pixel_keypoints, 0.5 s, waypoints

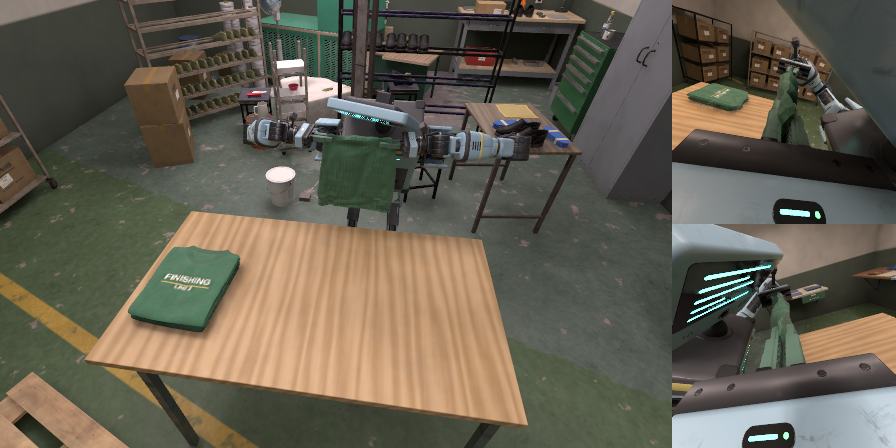R -23 -322 1344, 97 15 -17, -23 65 -73, 6. L 175 -298 1325, -100 -4 4, 6 -66 75, 8. Base. Camera 1045, 1 -76 -65

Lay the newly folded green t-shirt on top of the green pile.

R463366500494370497492373503 L578381500546377497546381503 B533427500
